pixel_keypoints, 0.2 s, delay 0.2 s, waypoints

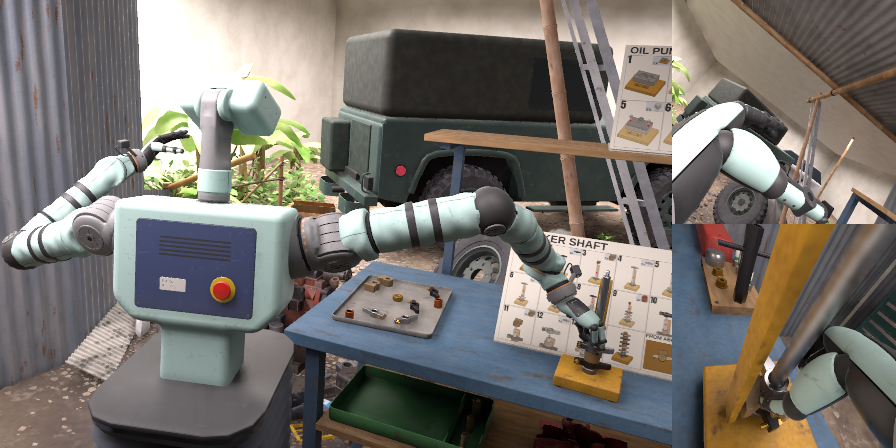R 558 265 1222, 31 89 33, 31 23 -92, 14, tips 14 21 104, 13 57 105, 6 37 52. L -420 -224 1539, 99 -11 4, 10 60 -79, 81, tips 13 10 103, 18 -89 104, 3 -89 105. Base. Camera 633, 5 -96 -26

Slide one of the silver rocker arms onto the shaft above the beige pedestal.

R743602496744666501760680491t499491500i500510500m500499506 L303384500345390500349364500 B500500501
